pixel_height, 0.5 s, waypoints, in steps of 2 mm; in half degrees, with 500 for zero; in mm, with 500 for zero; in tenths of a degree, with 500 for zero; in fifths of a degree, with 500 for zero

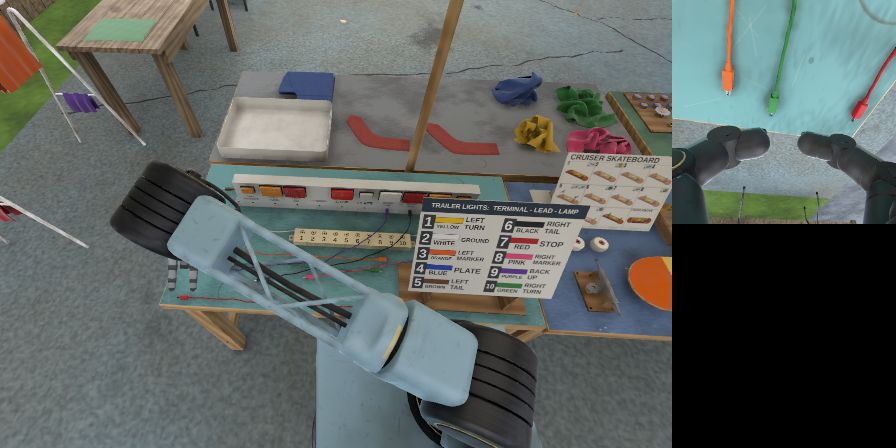R -502 968 510, -28 96 -8, 12 -4 -99, 24, tips 0 -25 158, 30 125 157, 0 22 160, -30 125 157. Base. Head -2 57. Camera 1908, 0 83 55, 100 0 0

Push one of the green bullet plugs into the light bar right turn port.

R194259449499500502499t500500500i500500500m500500500r500501500 B500500500 E499500
